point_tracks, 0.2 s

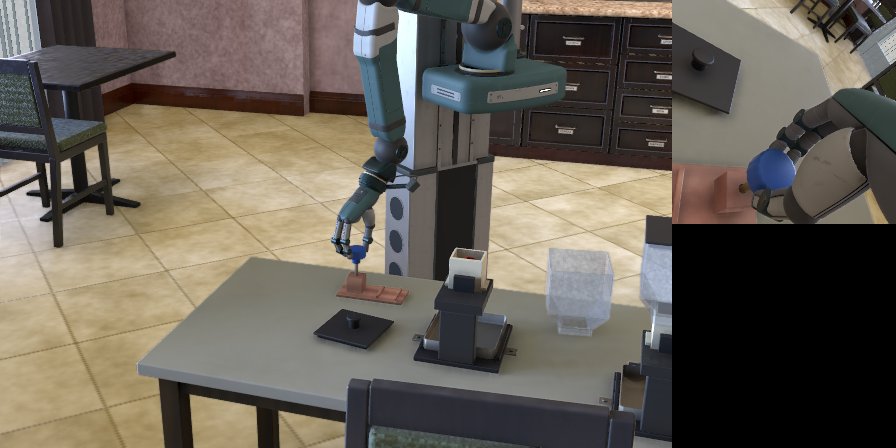R 44 56 1971, 1 94 35, -80 22 -56, 33, tips 16 21 124, 24 70 125, 6 69 125. Base. Camera 1585, -1 -93 -36
0: (354.4, 197.1, 1.928)
1: (364.0, 245.6, 1.985)
2: (345.3, 251.3, 1.956)
3: (0.016, 0.021, 0.124)
4: (0.024, 0.070, 0.125)
5: (0.006, 0.069, 0.125)
base: (0.000, 0.000, 0.000)

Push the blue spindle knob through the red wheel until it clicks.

0: (358.5, 185.3, 1.909)
1: (363.3, 234.2, 1.968)
2: (350.7, 238.8, 1.944)
3: (0.018, 0.050, 0.116)
4: (0.022, 0.054, 0.121)
5: (0.006, 0.055, 0.120)
